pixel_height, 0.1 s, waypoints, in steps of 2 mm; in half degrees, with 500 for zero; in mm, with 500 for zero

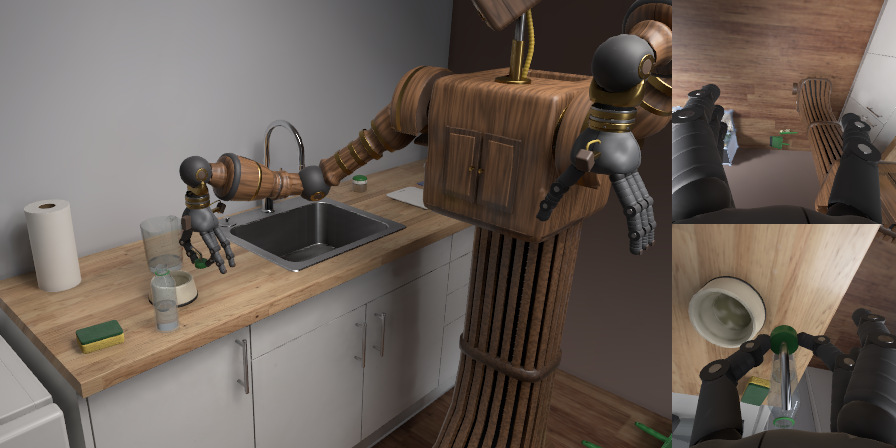R -335 654 1389, 0 100 -1, 90 0 -44, 25, tips 0 -22 144, 23 78 145, 0 20 146, -23 84 143. L 386 323 825, 0 100 0, -70 0 71, 126, tips 0 76 145, 23 -74 147, 0 -74 147, -23 -74 147. Camera 1697, 1 37 93, 100 -2 0

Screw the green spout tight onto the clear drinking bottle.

R180247546498463502485t500523490i500500500m500467484r500495502 L590223687
